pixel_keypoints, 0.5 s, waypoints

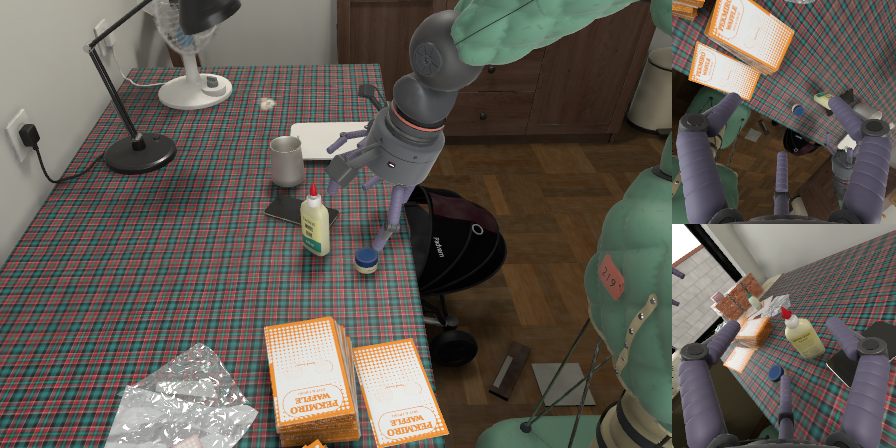R 27 -114 1021, -69 58 -44, -71 -44 55, 101. L 45 -15 718, -27 64 72, -88 -47 8, 102. Camera 722, -1 -77 -64

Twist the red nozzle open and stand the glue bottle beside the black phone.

done
